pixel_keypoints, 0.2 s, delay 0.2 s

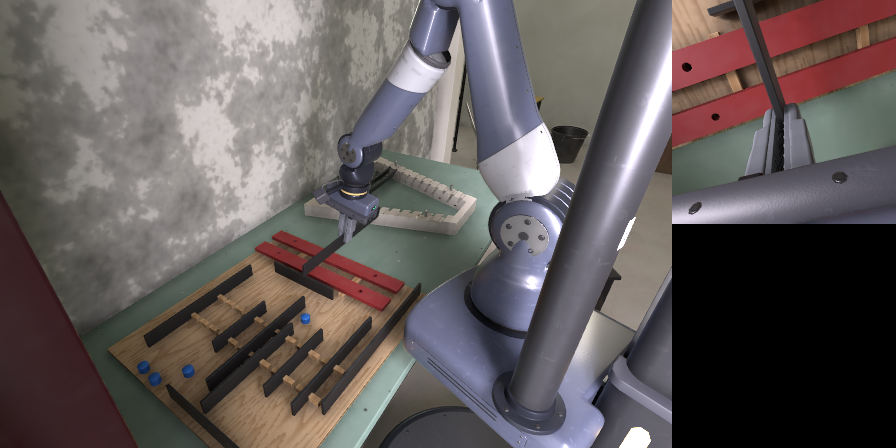R 22 26 896, -11 78 61, -79 -44 42, 5. Base. Camera 615, -3 -85 -53

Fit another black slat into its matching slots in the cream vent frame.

R531424590525486589519480584
